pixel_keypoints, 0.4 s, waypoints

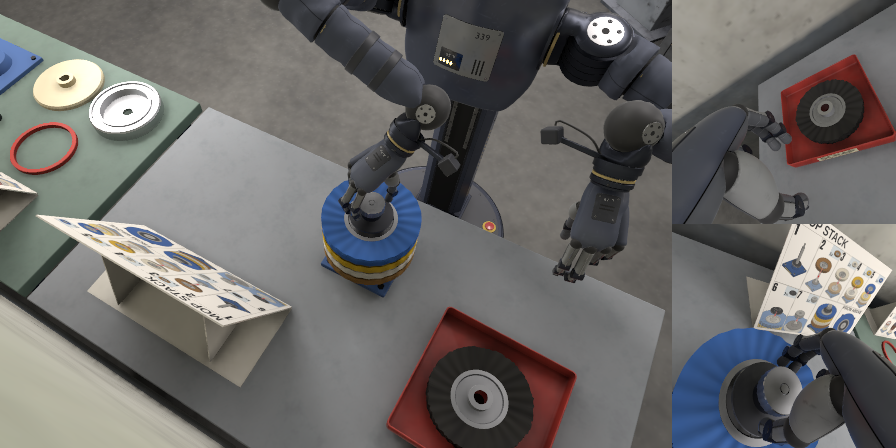R 69 -38 936, 3 51 86, -89 40 -21, 59, tips 15 10 125, 24 84 125, 6 84 126, -10 40 66, -22 40 59. L 378 46 802, 2 51 86, 28 -83 48, 57, tips 15 -11 124, 24 -82 125, 6 -83 126, -10 -40 66, -21 -40 59. Base. Camera 994, -3 -51 -86

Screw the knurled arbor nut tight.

R537412500539446510531493489t500500500i500500500m500501500r500500500l501500501 L758483500728511500725571500t500501500i500500500m500499500r500500500l500500500 B500500500
